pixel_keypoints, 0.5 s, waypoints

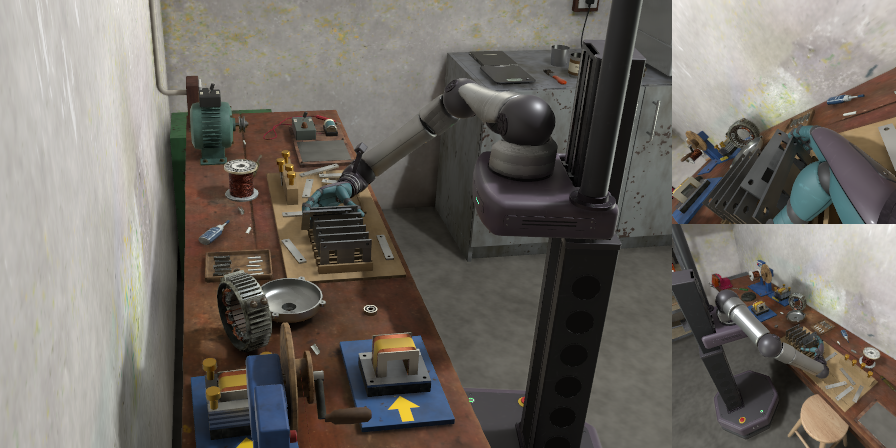R -4 -24 2046, 16 64 -76, -98 -1 -21, 96, tips 15 -22 118, 21 118 118, 4 112 122, -12 112 119, -28 110 98. Base. Camera 994, 2 -89 -46

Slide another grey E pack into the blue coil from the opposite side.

R490436499t501506502i500491504m500501498r500497502l500498502 B500500500
